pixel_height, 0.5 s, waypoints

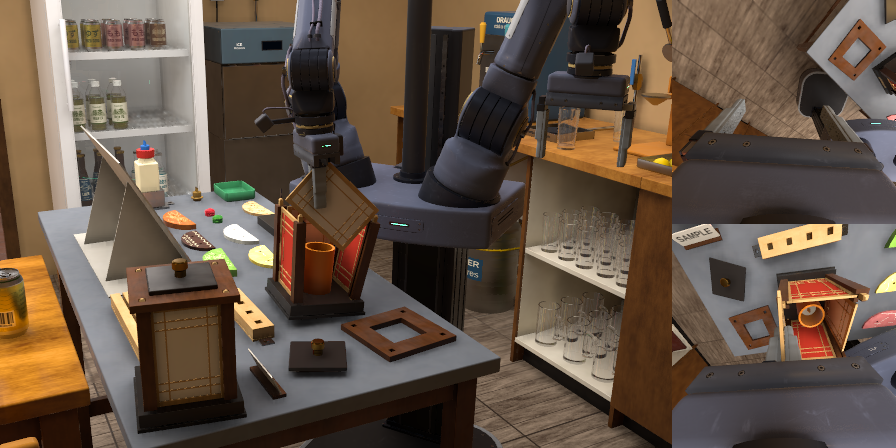R -27 359 1245, 5 100 -1, -35 3 94, 3. L 378 246 1124, 0 100 0, -88 0 48, 110. Base. Camera 584, 0 31 95, 100 -1 0

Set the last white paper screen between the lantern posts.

R317194234501499499498 L580153338500500500500 B500500500
